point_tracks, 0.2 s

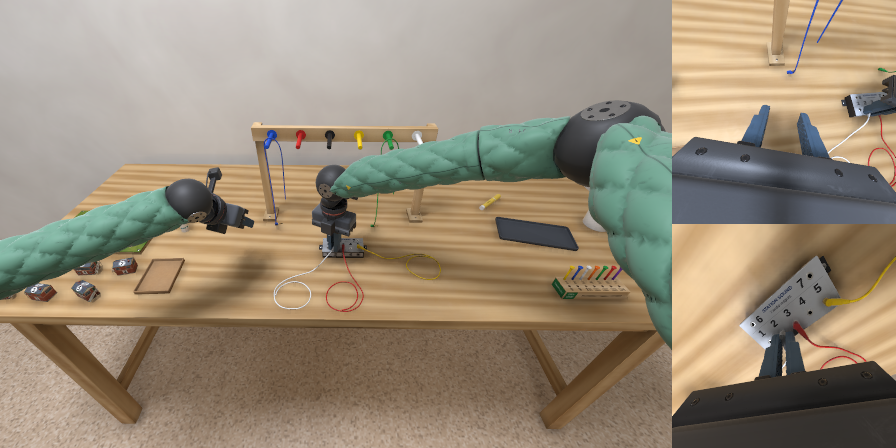R -5 63 889, 0 78 62, 89 28 -35, 7. L -249 -7 819, 21 19 96, 95 19 -25, 40. Camera 644, 0 -78 -62
0: (332.9, 211.1, 0.814)
1: (329.0, 243.5, 0.894)
2: (337.4, 246.4, 0.884)
10: (213.9, 210.0, 0.704)
11: (250.5, 222.6, 0.812)
12: (230.6, 218.2, 0.827)

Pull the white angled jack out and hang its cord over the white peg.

0: (332.6, 208.7, 0.809)
1: (329.8, 241.9, 0.887)
2: (336.1, 244.0, 0.880)
10: (214.0, 210.0, 0.705)
11: (250.6, 222.6, 0.813)
12: (230.7, 218.3, 0.827)
